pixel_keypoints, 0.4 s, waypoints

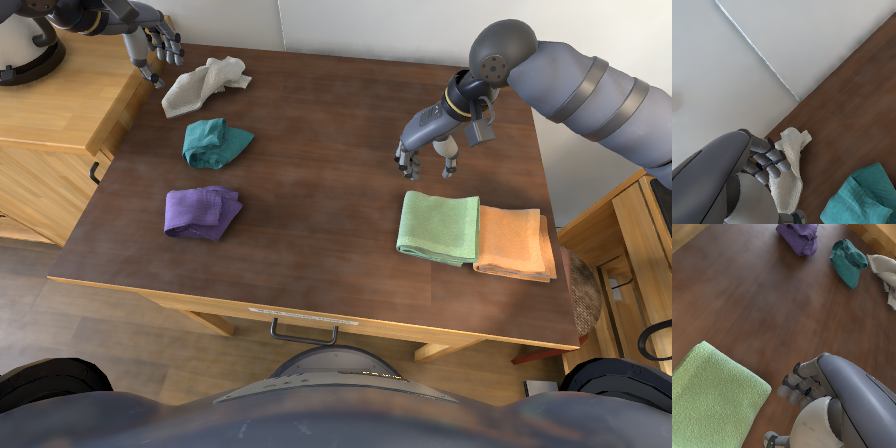R 167 -91 581, 35 52 78, -90 -4 43, 40, tips 15 20 124, 21 75 125, 4 74 125, -12 75 122, -28 77 110. L -294 -269 570, 2 43 90, -30 87 -40, 44, tips 15 -17 125, 21 -76 125, 4 -77 125, -13 -77 122, -27 -79 109. Base. Head 0 62. Camera 1347, 0 -47 -88

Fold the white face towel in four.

R594315430613407450574400450t500499500i501499500m500500500r500500500l500500500 L269186647300293624318264616t500500500i500500500m500500500r500500500l500500500 B500500500
